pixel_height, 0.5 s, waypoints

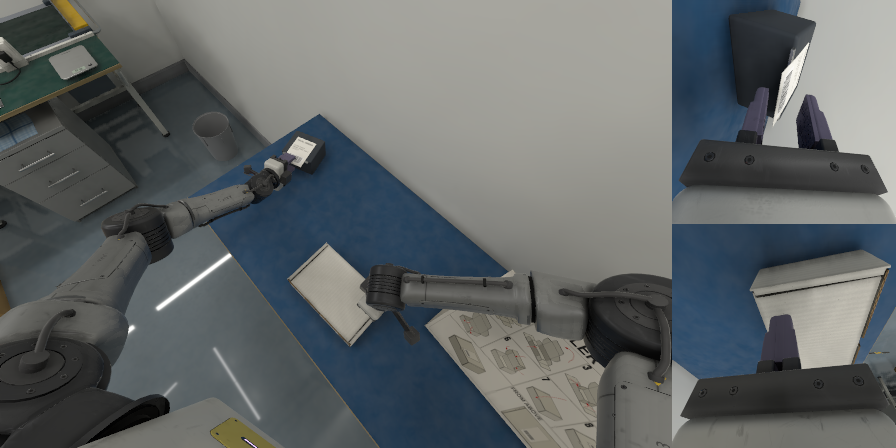R 100 680 110, 2 100 2, -70 3 -71, 0. L -161 734 579, 43 34 84, 16 -94 30, 34. Base. Camera 820, 0 90 43, 100 0 0

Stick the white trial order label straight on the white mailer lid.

R375300139500500500501 L290159087500500500466 B500500500
